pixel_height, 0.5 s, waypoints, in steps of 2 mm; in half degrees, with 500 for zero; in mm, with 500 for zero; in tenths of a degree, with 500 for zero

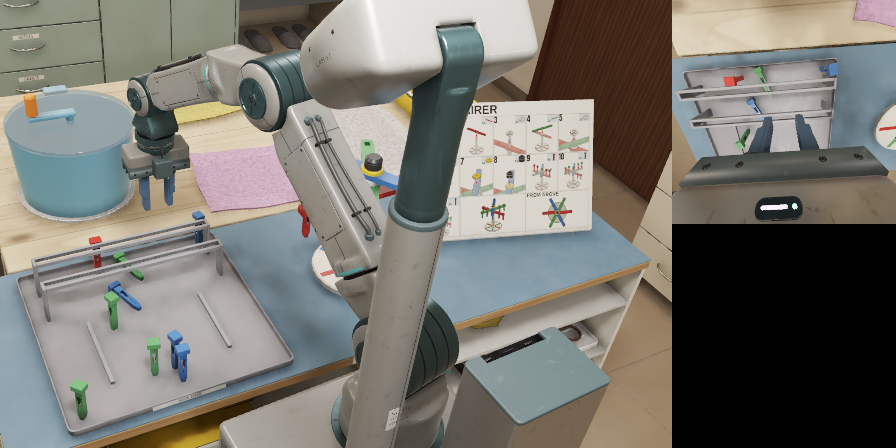R -238 894 1207, 0 100 1, 87 0 49, 32. Base. Camera 1901, 6 60 80, 99 -10 0

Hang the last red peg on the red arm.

R092220473499504500500 B500500500
